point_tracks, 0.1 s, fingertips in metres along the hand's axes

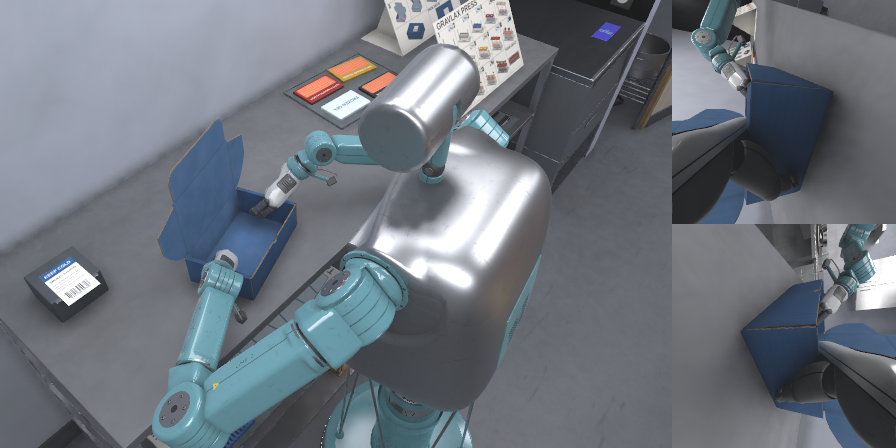R -190 -44 1424, -59 33 74, -46 62 -64, 5, tips 12 48 124, 21 67 125, 4 69 125. L -291 120 1263, -61 35 71, -35 69 -63, 9, tips 13 -33 124, 21 -58 124, 4 -57 124. Base. Camera 1040, 2 -68 -73
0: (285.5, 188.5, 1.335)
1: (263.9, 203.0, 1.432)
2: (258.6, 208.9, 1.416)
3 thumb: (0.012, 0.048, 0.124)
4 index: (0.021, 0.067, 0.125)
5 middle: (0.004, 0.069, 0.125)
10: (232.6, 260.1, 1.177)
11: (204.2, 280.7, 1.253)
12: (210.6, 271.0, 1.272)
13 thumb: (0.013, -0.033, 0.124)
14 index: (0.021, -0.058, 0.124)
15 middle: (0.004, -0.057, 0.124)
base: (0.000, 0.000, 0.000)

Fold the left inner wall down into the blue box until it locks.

0: (286.2, 190.5, 1.342)
1: (264.1, 204.7, 1.438)
2: (259.8, 209.5, 1.425)
3 thumb: (0.015, 0.059, 0.120)
4 index: (0.020, 0.063, 0.123)
5 middle: (0.004, 0.063, 0.124)
10: (233.0, 260.0, 1.177)
11: (205.7, 278.4, 1.257)
12: (210.1, 271.8, 1.269)
13 thumb: (0.017, -0.060, 0.113)
14 index: (0.020, -0.046, 0.119)
15 middle: (0.005, -0.052, 0.121)
